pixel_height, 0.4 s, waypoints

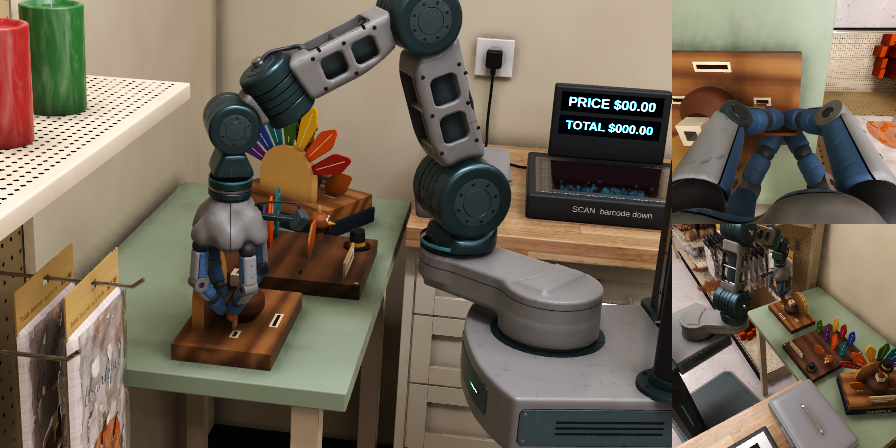R -125 629 1450, -1 100 5, -81 2 -58, 5, tips 0 -12 156, 12 0 156, 0 12 156, -12 0 156. Camera 721, 1 33 94, 100 -4 0

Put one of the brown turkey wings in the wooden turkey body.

R228310078500500500495t500512494i481498488m500480488r519498488
